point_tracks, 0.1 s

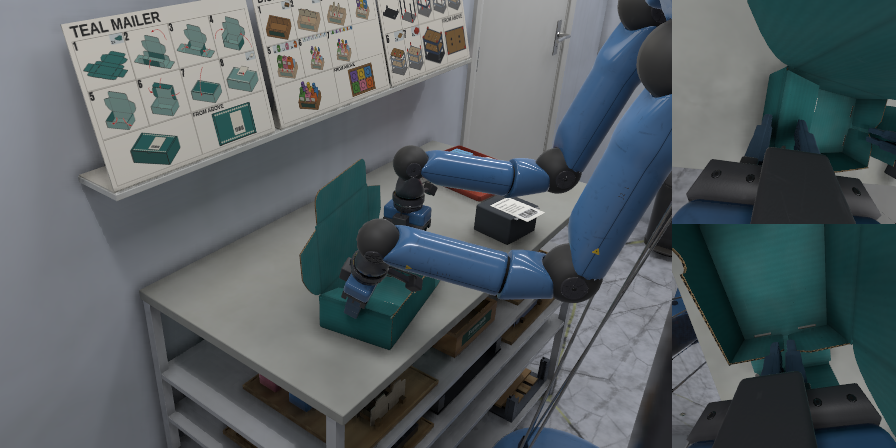R 155 68 1482, -1 87 49, -87 -24 42, 10. L 41 156 1299, -14 57 81, 44 -69 57, 34. Base. Camera 840, 0 -88 -48
0: (406.8, 205.9, 1.424)
1: (409.6, 254.7, 1.475)
2: (397.5, 251.3, 1.488)
10: (366.6, 270.7, 1.202)
11: (361.3, 291.4, 1.314)
12: (349.7, 312.2, 1.284)
base: (0.000, 0.000, 0.000)

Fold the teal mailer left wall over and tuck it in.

0: (405.8, 211.1, 1.433)
1: (409.8, 259.8, 1.483)
2: (396.0, 255.9, 1.498)
10: (373.2, 272.9, 1.222)
11: (359.9, 298.7, 1.326)
12: (350.1, 313.8, 1.297)
base: (0.000, 0.000, -0.001)
